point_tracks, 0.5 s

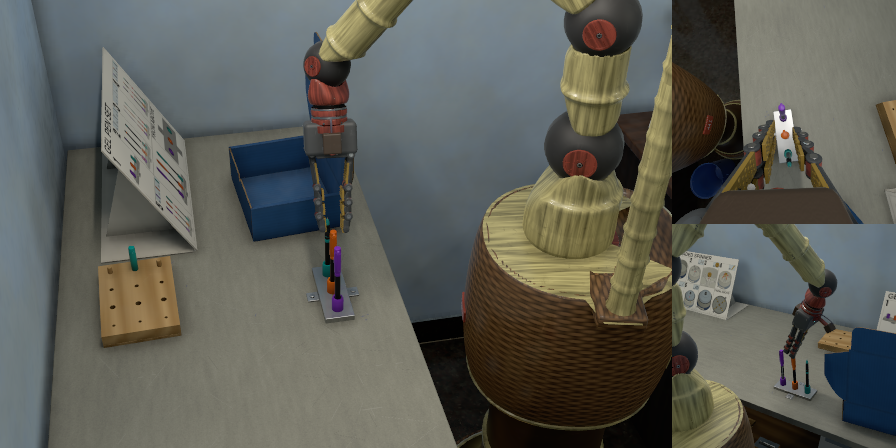R -5 -8 1661, 4 97 25, -100 6 -8, 27. Base. Camera 1193, 0 -79 -61
0: (329.7, 153.0, 1.631)
1: (345.2, 217.8, 1.663)
2: (319.5, 219.3, 1.659)
base: (0.000, 0.000, 0.000)

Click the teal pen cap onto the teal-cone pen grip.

0: (302.6, 118.0, 1.575)
1: (314.6, 185.4, 1.615)
2: (289.6, 182.2, 1.627)
